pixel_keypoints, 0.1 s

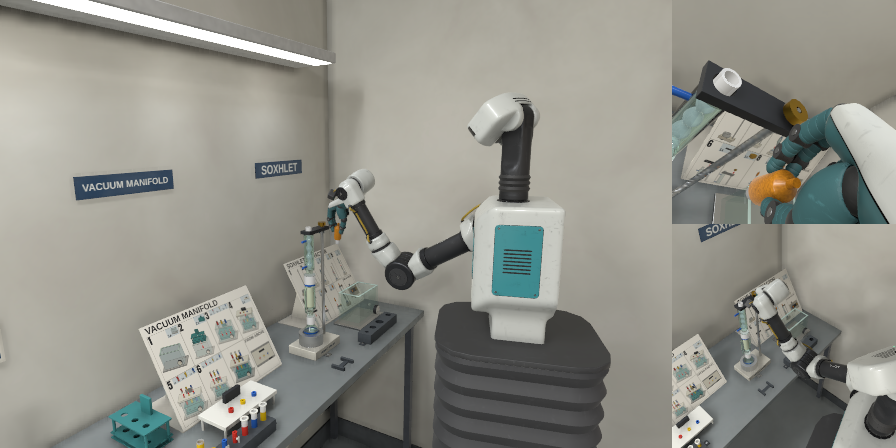R 6 17 1551, 1 92 39, -60 -31 74, 18, tips 15 28 124, 24 61 125, 6 62 125, -10 42 56, -22 42 51. Base. Camera 766, -1 -98 -19

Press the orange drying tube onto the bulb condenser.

R490434490493484494490481487t503524492i497487495m499488495r500500500l500500500
